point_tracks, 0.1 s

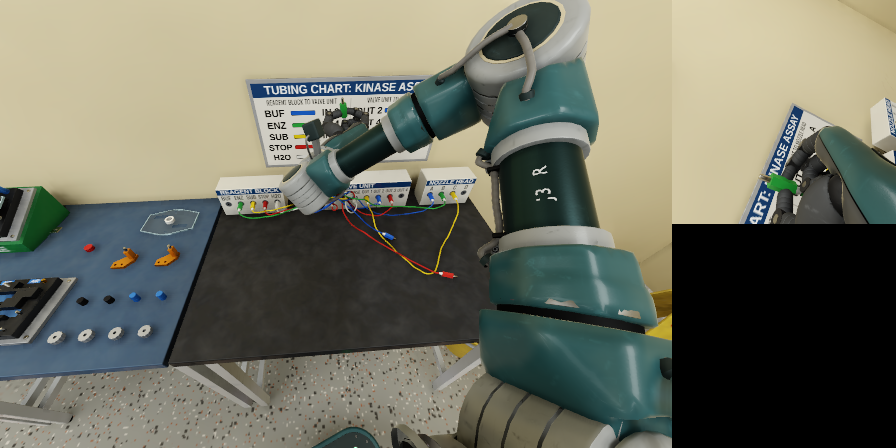R 14 -247 536, -18 -84 50, 98 -13 15, 0, tips 16 36 105, 18 57 109, 7 45 63, -10 43 56, -22 42 51. Base. Head -24 46. Camera 597, 0 -69 -72
0: (354.0, 146.9, 0.476)
1: (337.1, 109.0, 0.535)
2: (346.2, 108.5, 0.538)
3: (0.016, 0.036, 0.105)
4: (0.018, 0.057, 0.109)
5: (0.007, 0.045, 0.063)
6: (-0.010, 0.043, 0.056)
7: (-0.022, 0.042, 0.051)
base: (0.000, 0.000, 0.000)
head: (-0.416, 0.803)

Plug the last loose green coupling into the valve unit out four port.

0: (354.0, 146.1, 0.474)
1: (337.1, 108.4, 0.533)
2: (346.2, 107.8, 0.536)
3: (0.022, 0.056, 0.094)
4: (0.023, 0.036, 0.093)
